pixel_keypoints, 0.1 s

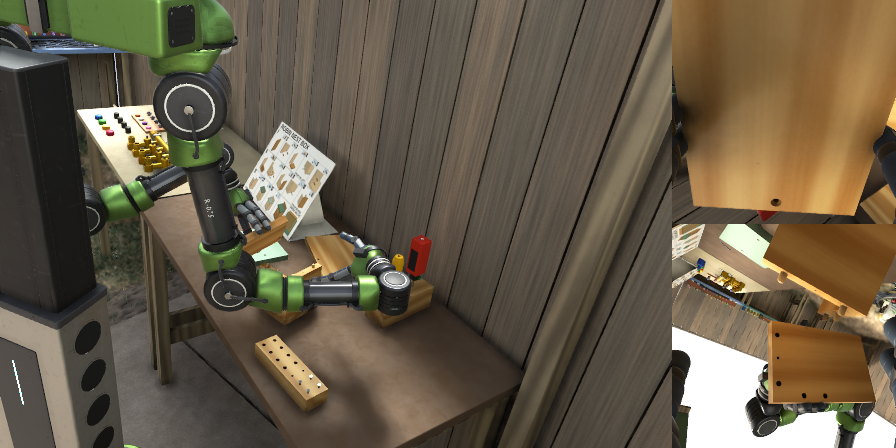R -10 88 1340, -74 -3 68, -44 77 -45, 126, tips 0 -75 145, 12 74 147, -12 74 146. L -196 35 1371, 54 81 -22, -24 40 89, 119, tips 0 68 146, 12 -68 147, -12 -68 147. Base. Camera 1781, 11 -87 -48

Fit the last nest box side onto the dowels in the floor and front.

R532556500507519499483585501t500500500i500500500m500499500 L408456502428523512425515513t500463504i500531504m500532504 B500500500
